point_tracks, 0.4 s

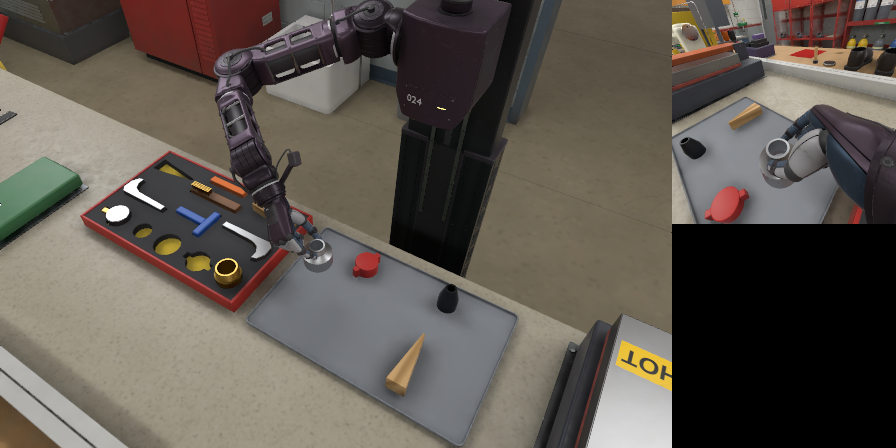R -41 42 939, 71 52 47, -16 77 -62, 17, tips 13 19 104, 12 60 105, 5 38 53, -8 34 48, -18 34 43. Base. Camera 849, 0 -69 -73
0: (264.7, 211.3, 0.882)
1: (315.4, 237.2, 0.950)
2: (311.9, 252.8, 0.927)
3: (0.013, 0.019, 0.104)
4: (0.012, 0.060, 0.105)
5: (0.005, 0.038, 0.053)
6: (-0.008, 0.034, 0.048)
7: (-0.018, 0.034, 0.043)
base: (0.000, 0.000, 0.000)

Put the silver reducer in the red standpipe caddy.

0: (213.9, 194.6, 0.911)
1: (264.7, 229.5, 0.964)
2: (259.9, 238.1, 0.952)
3: (0.014, 0.032, 0.102)
4: (0.014, 0.048, 0.103)
6: (-0.008, 0.035, 0.047)
